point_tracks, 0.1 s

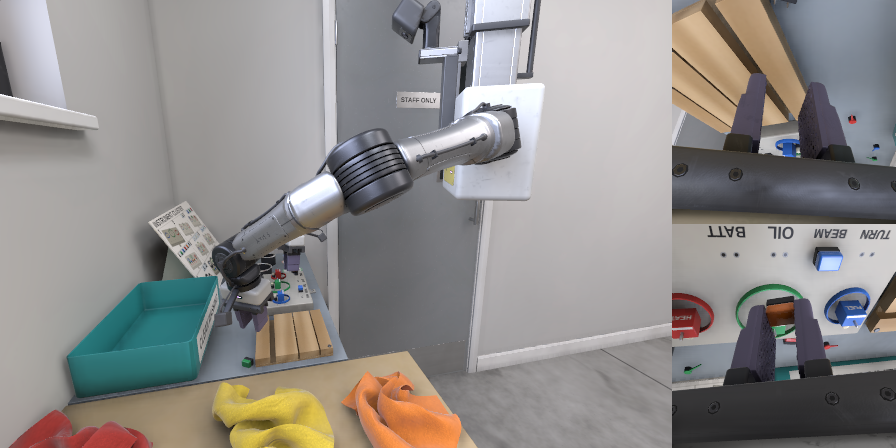R -143 136 974, -3 100 5, 46 6 -89, 19. L -186 217 685, 7 90 42, -94 -8 32, 29. Base. Camera 1292, -1 -98 -22
0: (291.5, 228.0, 0.968)
1: (288.5, 264.3, 0.991)
2: (292.5, 266.5, 0.957)
10: (241.9, 274.9, 0.634)
11: (243.3, 317.4, 0.693)
12: (261.9, 321.3, 0.677)
base: (0.000, 0.000, 0.000)

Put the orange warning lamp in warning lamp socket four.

0: (292.0, 231.1, 0.985)
1: (292.6, 265.4, 1.018)
2: (293.4, 267.4, 0.999)
10: (240.2, 285.0, 0.623)
11: (236.8, 334.5, 0.661)
12: (255.4, 339.1, 0.643)
